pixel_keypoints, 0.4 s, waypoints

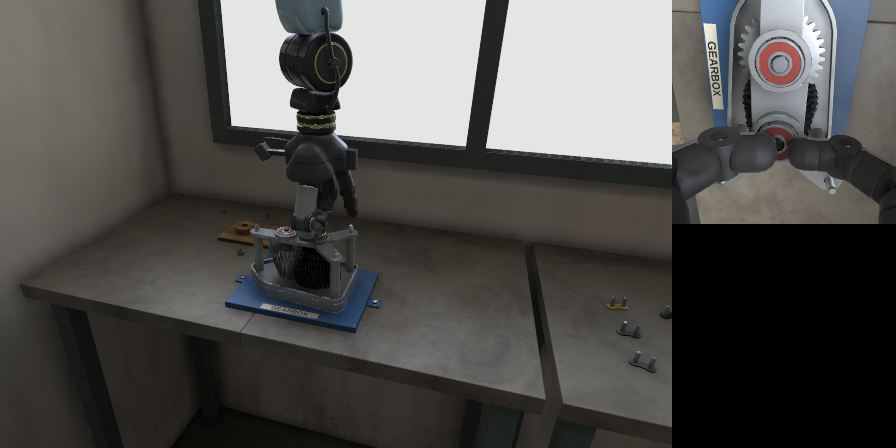R -31 17 766, 0 91 42, 30 -40 87, 7, tips 0 -17 150, 30 114 165, 0 13 151, -30 111 168. Camera 463, 1 -90 -43

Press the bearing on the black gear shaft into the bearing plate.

R480409494477518489485504501t500493507i500508494m500509508r500510493
